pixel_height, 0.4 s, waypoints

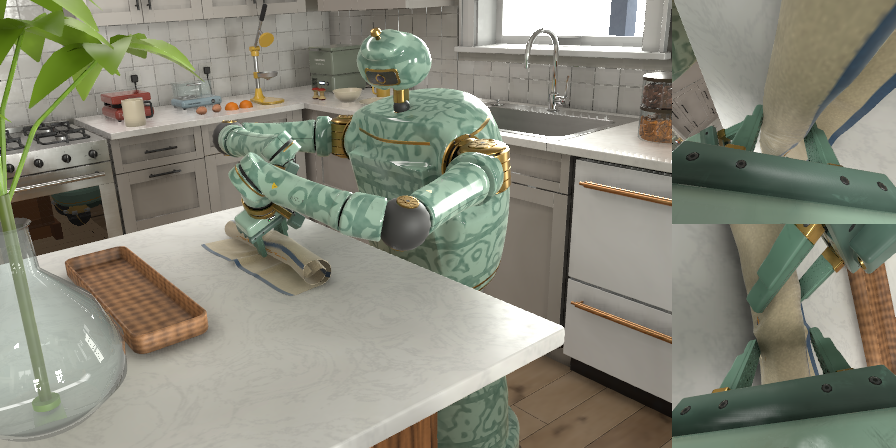R -184 468 1315, -20 73 -66, -66 -59 -46, 64. L -158 470 1267, 4 83 56, -75 40 -53, 48. Base. Camera 514, -2 33 95, 100 5 0

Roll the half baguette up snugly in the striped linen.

R262235046491499512492 L273240047508501491494
